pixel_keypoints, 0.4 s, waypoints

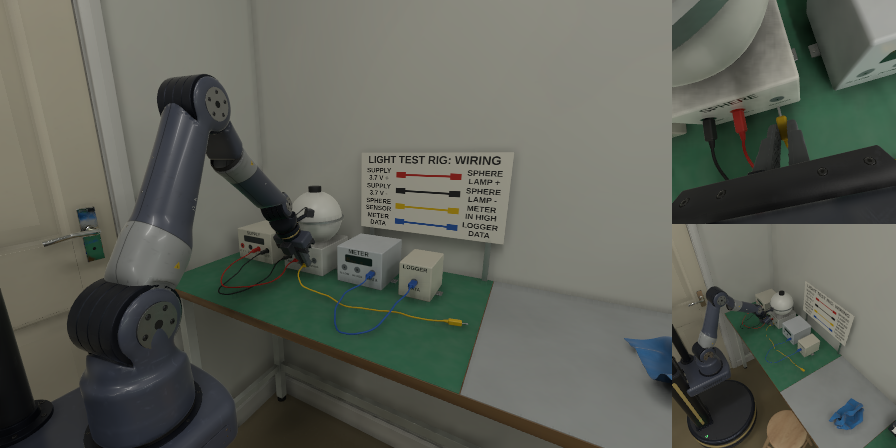R -96 117 978, 28 73 62, 85 11 -51, 12. Base. Camera 412, -2 -97 -24

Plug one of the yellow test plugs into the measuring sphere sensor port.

R457513513468552509473554515 B500500500
